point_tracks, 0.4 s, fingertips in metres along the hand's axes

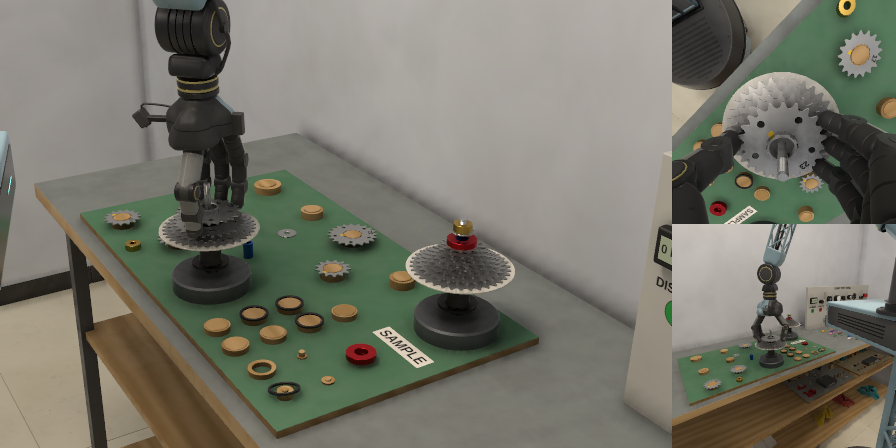R -194 -28 1460, 2 90 43, 23 -43 87, 91, tips 0 -59 176, 30 45 178, 0 55 178, -30 46 178. Camera 740, 1 -91 -42
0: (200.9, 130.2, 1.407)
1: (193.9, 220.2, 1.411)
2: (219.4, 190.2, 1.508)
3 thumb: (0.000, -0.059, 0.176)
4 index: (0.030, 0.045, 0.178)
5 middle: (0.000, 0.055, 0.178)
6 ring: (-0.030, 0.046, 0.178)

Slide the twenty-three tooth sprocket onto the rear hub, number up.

0: (200.8, 129.9, 1.407)
1: (191.3, 222.9, 1.402)
2: (221.6, 187.3, 1.517)
3 thumb: (0.000, -0.073, 0.179)
4 index: (0.030, 0.080, 0.177)
5 middle: (0.000, 0.070, 0.180)
6 ring: (-0.030, 0.080, 0.177)
